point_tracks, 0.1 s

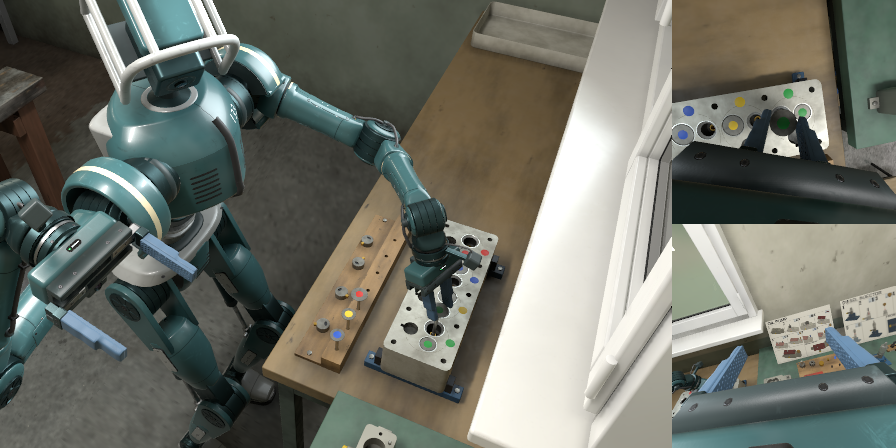R -203 93 679, 85 52 -10, -47 64 -61, 110. L 204 164 1200, 21 84 50, -73 47 -49, 36. Base. Camera 1142, 2 -70 -71
0: (65.2, 249.7, 0.692)
1: (187.9, 266.9, 0.719)
2: (111.1, 351.7, 0.639)
10: (430.9, 256.7, 1.140)
11: (429.7, 314.3, 1.186)
12: (448.0, 298.9, 1.214)
base: (0.000, 0.000, 0.000)

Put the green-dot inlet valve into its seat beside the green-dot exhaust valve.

0: (65.2, 249.6, 0.692)
1: (187.9, 266.9, 0.719)
2: (111.1, 351.7, 0.639)
10: (430.0, 261.3, 1.150)
11: (429.8, 317.5, 1.197)
12: (446.2, 303.7, 1.222)
